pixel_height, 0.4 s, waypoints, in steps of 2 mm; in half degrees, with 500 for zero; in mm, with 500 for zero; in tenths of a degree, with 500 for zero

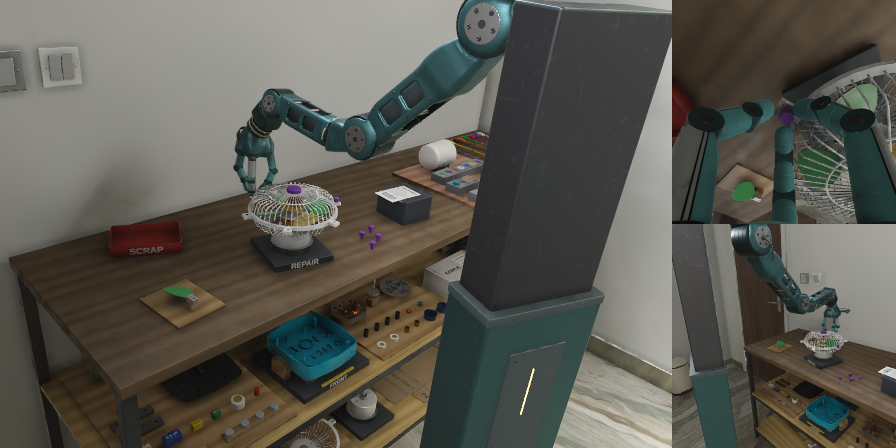R -166 565 1334, 0 100 0, 85 0 -52, 22, tips 0 -19 152, 17 10 153, -16 9 153. Base. Camera 1530, 3 44 90, 100 -7 0

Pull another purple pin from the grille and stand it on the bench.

R254188482500500500498t500502500i497499500m503499500 B500500500
